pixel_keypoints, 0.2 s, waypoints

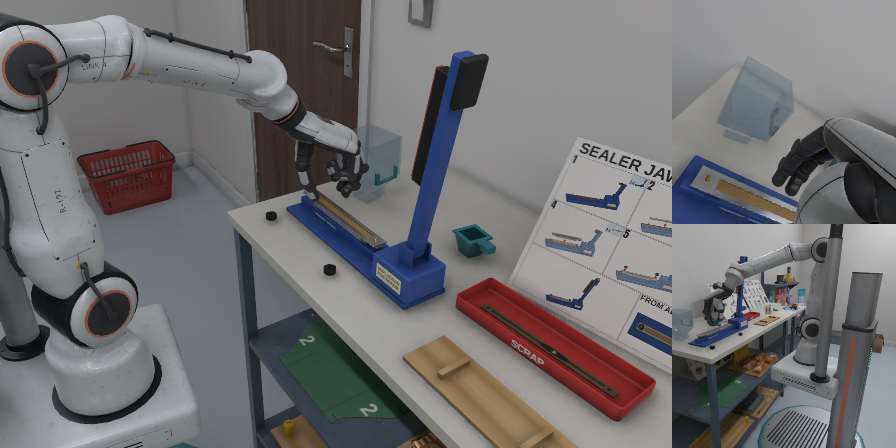R -14 -71 1206, 2 84 54, 91 -24 33, 43, tips 21 34 177, 34 99 178, 9 99 178, -14 57 94, -31 56 84. Base. Camera 670, 1 -86 -52

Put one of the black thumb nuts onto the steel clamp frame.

R467360517453441521486438509t500500499m500499500r500500500l500500500 B500500500
